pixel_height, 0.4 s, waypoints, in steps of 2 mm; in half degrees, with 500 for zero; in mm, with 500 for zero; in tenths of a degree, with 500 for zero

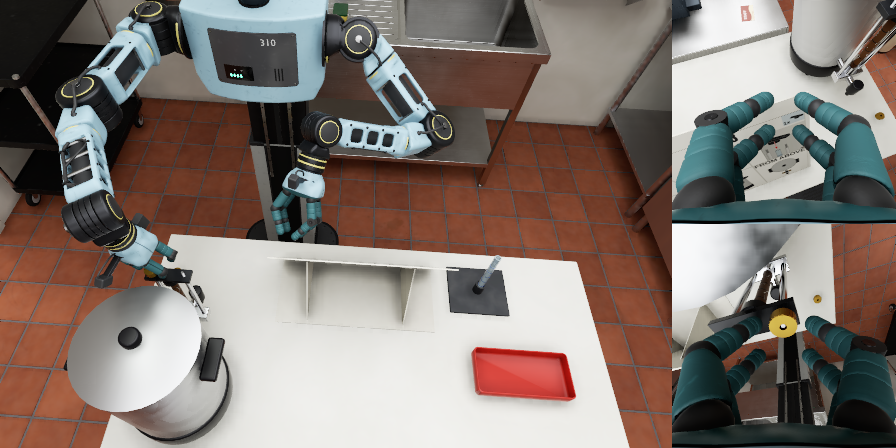R -348 786 445, 7 98 19, -94 0 35, 38, tips 18 -27 131, 19 27 131, -19 27 131, -19 -27 131. L -75 784 524, -28 70 -65, -92 0 39, 17, tips 19 17 131, 19 -17 131, -19 -17 131, -19 17 131. Base. Camera 1984, 2 82 57, 100 -3 0

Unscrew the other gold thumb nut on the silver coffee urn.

R153260600500500500481t500508499i500491499m500491499r500509499 L291229600500500500501t500500500i500500500m500500500r500500500 B500500500
